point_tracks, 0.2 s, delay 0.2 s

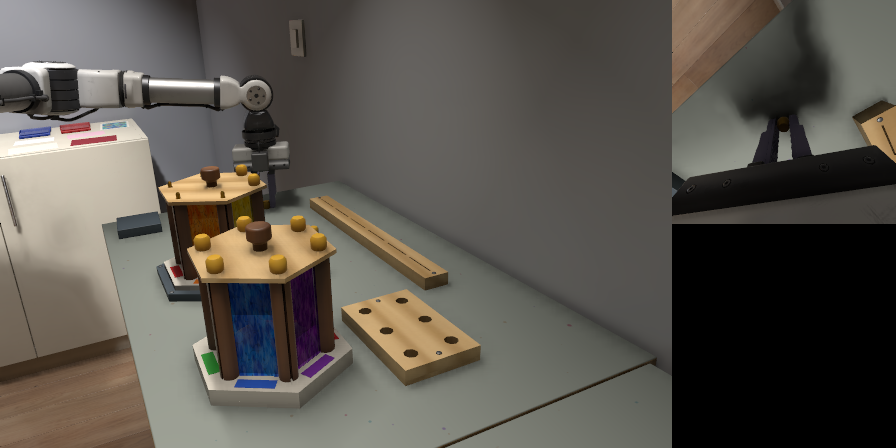R -146 -47 1196, 5 93 35, 100 -6 2, 16. Base. Camera 388, -5 -93 -35
0: (259.6, 144.3, 1.153)
1: (256.5, 201.2, 1.195)
2: (273.8, 200.2, 1.196)
base: (0.000, 0.000, 0.000)

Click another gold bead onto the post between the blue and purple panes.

0: (248.0, 116.1, 1.091)
1: (249.3, 177.0, 1.133)
2: (259.5, 176.4, 1.133)
